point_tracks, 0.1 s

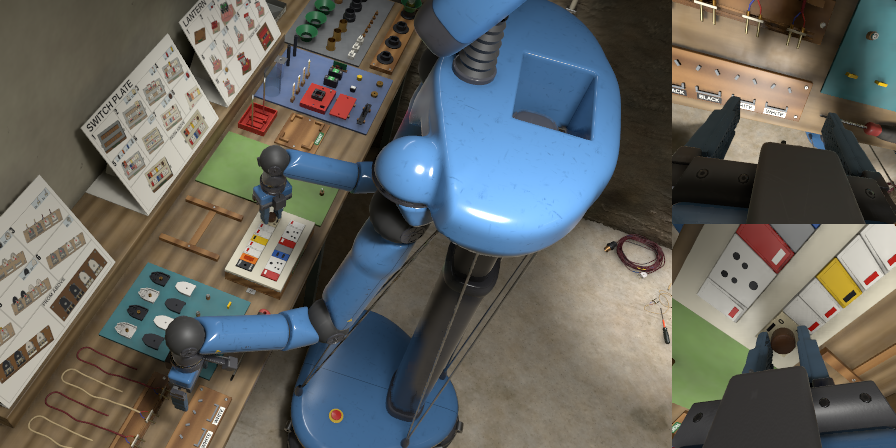R -180 -24 1819, -12 61 79, -83 38 -42, 31. L -316 350 1439, -12 60 79, 28 -74 61, 94. Base. Camera 1508, 11 -60 -79
0: (271.8, 186.2, 1.725)
1: (277.9, 211.0, 1.829)
2: (262.0, 217.9, 1.808)
10: (187.1, 358.9, 1.344)
11: (201.0, 360.5, 1.473)
12: (179.4, 406.9, 1.404)
base: (0.000, 0.000, 0.000)

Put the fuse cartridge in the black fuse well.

0: (272.8, 182.3, 1.714)
1: (278.8, 207.4, 1.819)
2: (262.9, 214.3, 1.798)
10: (187.2, 358.7, 1.344)
11: (201.1, 360.3, 1.473)
12: (179.5, 406.7, 1.404)
